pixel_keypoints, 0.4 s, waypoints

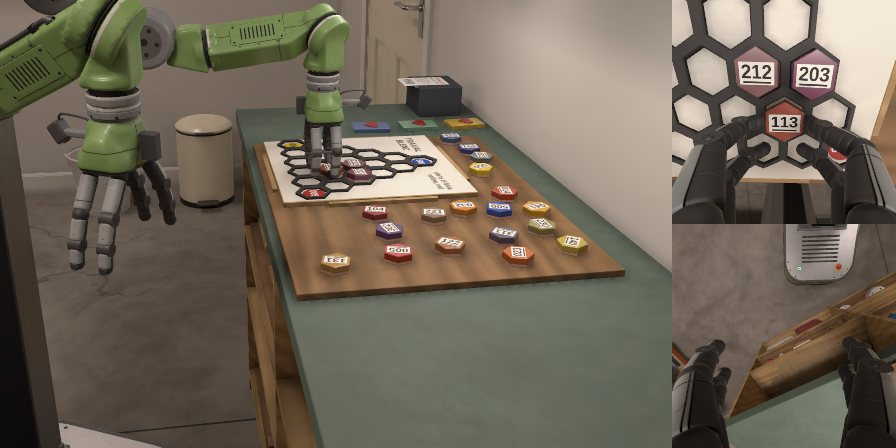R -253 14 973, -2 92 40, 31 -38 87, 126, tips 18 -74 147, 18 74 147, -18 74 147, -18 -74 147. L -26 -110 1520, -2 92 40, 18 40 -90, 39, tips 18 28 147, 18 -27 147, -18 -23 146, -18 23 146. Base. Camera 554, 2 -92 -40

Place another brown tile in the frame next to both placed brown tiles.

R282374500257553500321483500 L486321500488422498483405503t500503500i500497500m500496500r500504500 B500500500
